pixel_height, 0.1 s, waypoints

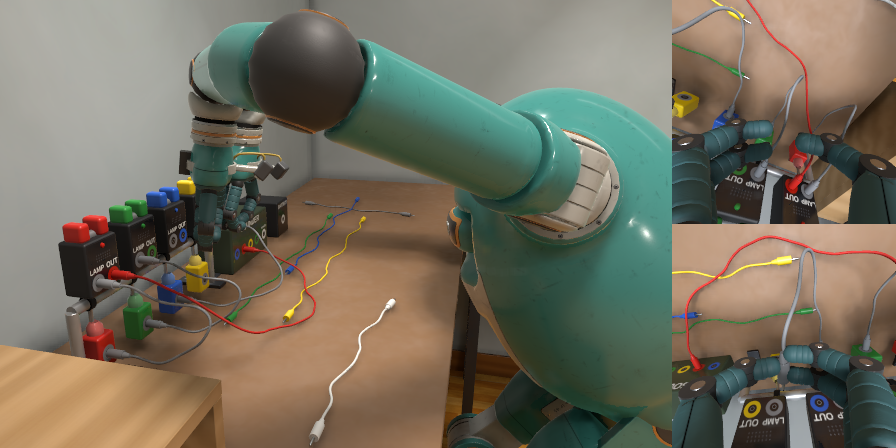R -168 264 858, -12 99 4, -33 0 -94, 3, tips 0 -11 129, 12 8 130, -12 9 131. L -185 244 710, -14 99 -1, 18 1 -98, 20, tips 0 19 130, 12 -18 131, -12 -18 130. Base. Camera 414, 0 29 96, 100 0 0

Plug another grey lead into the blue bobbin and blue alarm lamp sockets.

R217228163499498500497t500514490i500489493m500486492 L211252176500482500501t500500500i500499500m500500500 B500500500
